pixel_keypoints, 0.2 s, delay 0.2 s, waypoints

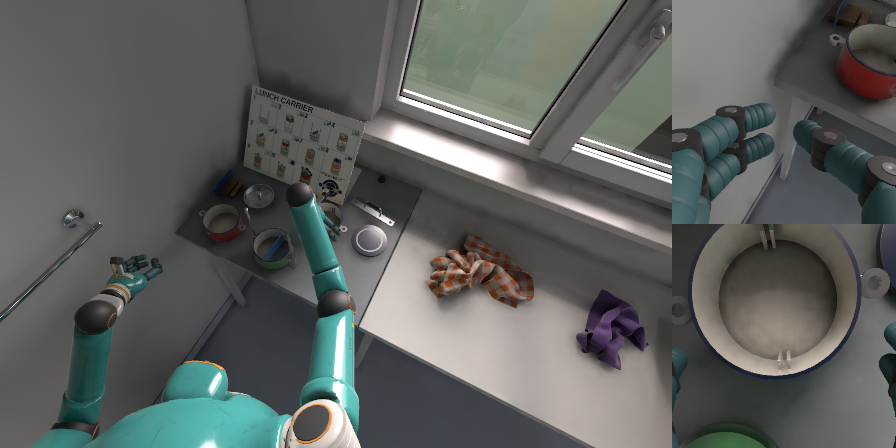R -58 -1 1090, 16 30 94, 80 53 -30, 126, tips 0 -75 145, 12 73 146, -12 73 147. L -524 106 938, -3 -40 91, 100 -1 3, 12, tips 0 15 145, 12 -14 146, -12 -14 146. Base. Camera 997, 4 -53 -85

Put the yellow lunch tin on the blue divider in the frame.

R475487541466489536500523537t500500500i500500500m500500500 L289591500320555500305555500t500499500i500500500m500500500 B500500500
